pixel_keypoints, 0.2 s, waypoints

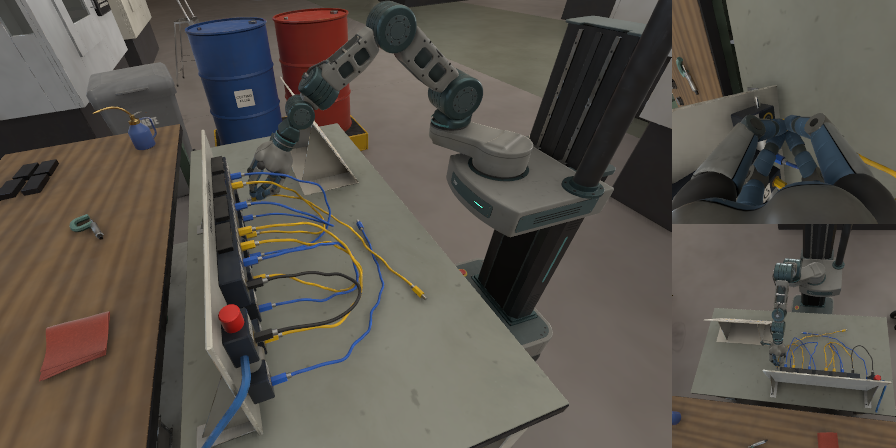R -230 -96 954, -53 73 44, 74 64 -18, 3, tips 0 -7 158, 13 0 160, 0 15 160, -9 0 159. Base. Camera 632, -6 -76 -65

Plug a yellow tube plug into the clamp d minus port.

R438400503418449499421453501t500527481i456500465m500457466r540500467 B500500500
